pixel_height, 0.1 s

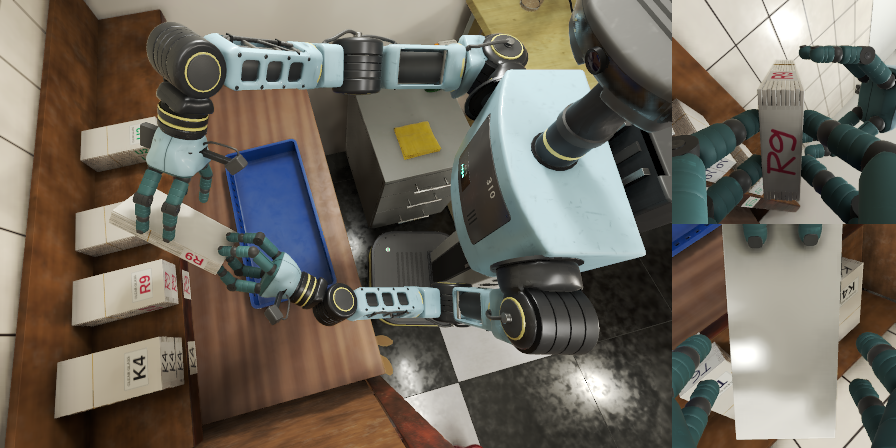R -254 444 187, -35 77 -54, -8 -60 -80, 97, tips 18 -57 131, 19 56 131, -19 57 131, -19 -57 131. L -190 507 133, -84 -40 36, 54 -70 47, 20, tips 19 16 130, 19 -20 131, -19 -20 131, -19 17 131. Base. Camera 857, 0 94 34, 100 0 0

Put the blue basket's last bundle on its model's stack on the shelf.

R189188409489521492477t501512500i500488500m500488500r500511500 L221252349483494501485t501477489i500534481m500535480r500466481 B500500500
